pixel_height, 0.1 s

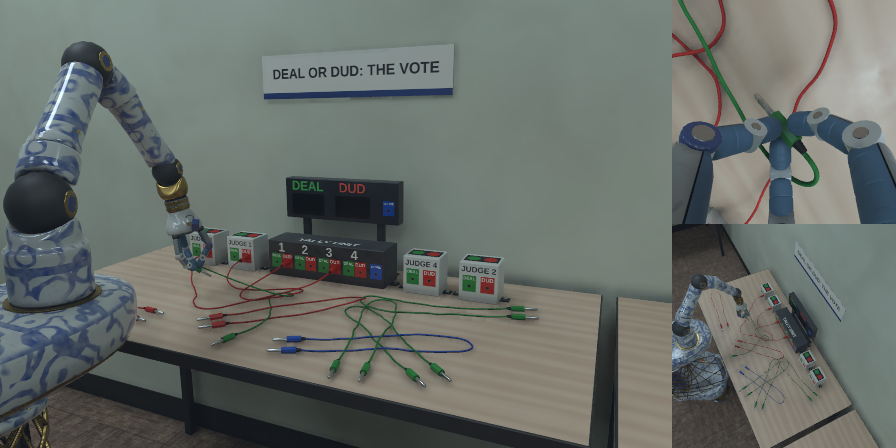R -373 405 1387, 20 98 1, -98 20 -10, 9, tips 0 -11 142, 13 4 144, -12 3 144. Base. Camera 489, 0 21 98, 100 2 0

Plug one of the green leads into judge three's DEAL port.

R190260084500466506491t500502499i490498496m509498495 B500500500
